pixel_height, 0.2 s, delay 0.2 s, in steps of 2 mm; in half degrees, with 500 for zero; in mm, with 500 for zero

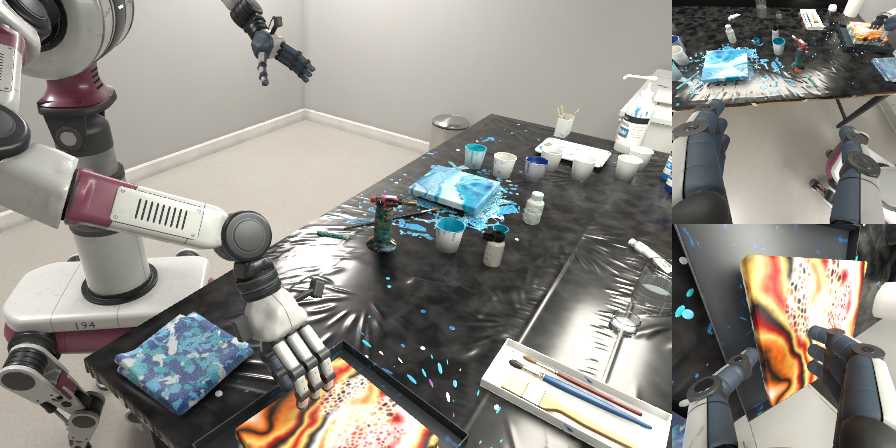R -40 562 476, 36 85 -37, 59 -52 -62, 56, tips 0 -39 145, 23 36 146, 0 35 147, -23 35 146. L -129 337 1354, 53 61 -59, -74 0 -67, 126, tips 0 76 145, 23 -74 147, 0 -74 147, -23 -74 147. Camera 1396, 1 51 86, 100 -3 0

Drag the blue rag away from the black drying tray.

R284349445500500500499t500501500i500500501m500501500r500500500 L286075530
